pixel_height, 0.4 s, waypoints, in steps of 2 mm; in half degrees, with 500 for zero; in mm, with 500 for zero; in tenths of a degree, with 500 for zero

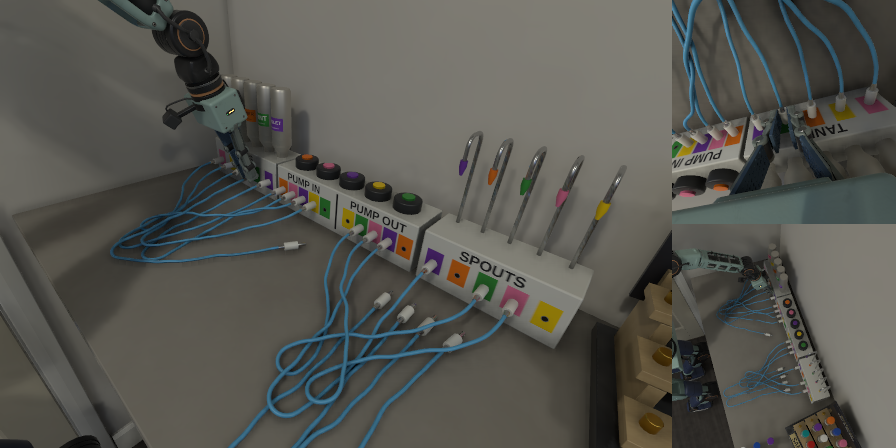R -179 299 699, 24 93 26, -74 1 67, 13. Base. Camera 1227, 3 52 85, 100 -6 0

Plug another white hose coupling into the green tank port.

R245170464501500500487 B501500499
